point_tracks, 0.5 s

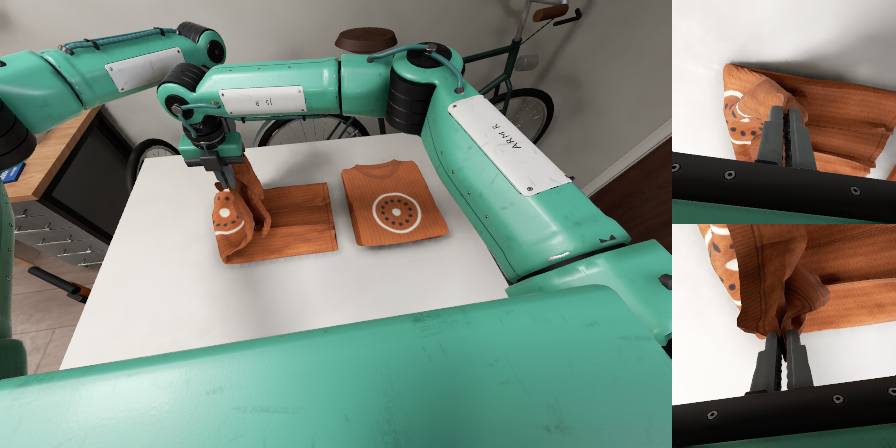R -254 -98 572, -5 56 83, 99 -10 13, 6. L -289 -248 671, -6 56 82, 99 -10 14, 4. Base. Head -9 56. Camera 647, 0 -56 -83
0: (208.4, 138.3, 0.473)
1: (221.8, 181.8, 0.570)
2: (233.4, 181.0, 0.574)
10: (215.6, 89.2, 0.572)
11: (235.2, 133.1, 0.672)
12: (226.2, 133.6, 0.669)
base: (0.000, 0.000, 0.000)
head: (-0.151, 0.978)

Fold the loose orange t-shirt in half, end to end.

0: (209.2, 137.6, 0.473)
1: (222.9, 181.2, 0.570)
2: (233.6, 180.4, 0.574)
10: (216.6, 88.2, 0.572)
11: (235.3, 132.4, 0.672)
12: (227.8, 132.7, 0.669)
